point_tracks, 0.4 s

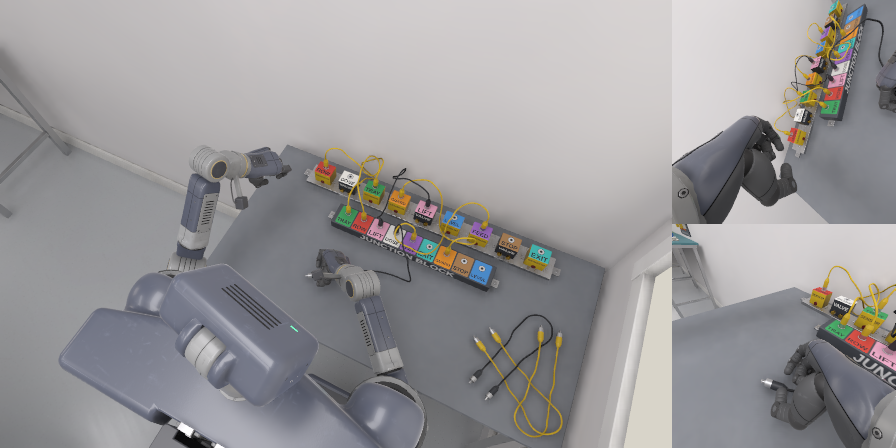R -53 139 1312, -48 45 76, -4 -87 49, 11, tips 17 29 106, 17 66 108, 6 43 74, -10 41 66, -22 40 59. L -169 -117 1226, 0 24 97, -91 40 -9, 10, tips 17 -29 106, 17 -65 108, 6 -43 74, -10 -40 66, -22 -39 60. Base. Camera 1236, -3 -49 -87
0: (336.5, 255.2, 1.221)
1: (316.5, 276.8, 1.305)
2: (316.2, 266.8, 1.320)
3: (0.017, 0.029, 0.106)
4: (0.017, 0.066, 0.108)
5: (0.006, 0.043, 0.074)
6: (-0.010, 0.041, 0.066)
7: (-0.022, 0.040, 0.059)
10: (264.6, 162.5, 1.109)
11: (266.3, 181.2, 1.224)
12: (276.7, 176.7, 1.227)
13: (0.017, -0.029, 0.106)
14: (0.017, -0.065, 0.108)
15: (0.006, -0.043, 0.074)
16: (-0.010, -0.040, 0.066)
17: (-0.022, -0.039, 0.060)
base: (0.000, 0.000, 0.000)

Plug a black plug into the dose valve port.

0: (333.3, 259.9, 1.245)
1: (313.7, 280.7, 1.329)
2: (313.5, 270.8, 1.344)
5: (0.006, 0.044, 0.074)
7: (-0.021, 0.040, 0.059)
10: (264.5, 162.5, 1.109)
11: (266.1, 181.2, 1.224)
12: (276.6, 176.7, 1.227)
14: (0.018, -0.065, 0.107)
15: (0.006, -0.043, 0.075)
17: (-0.021, -0.039, 0.059)
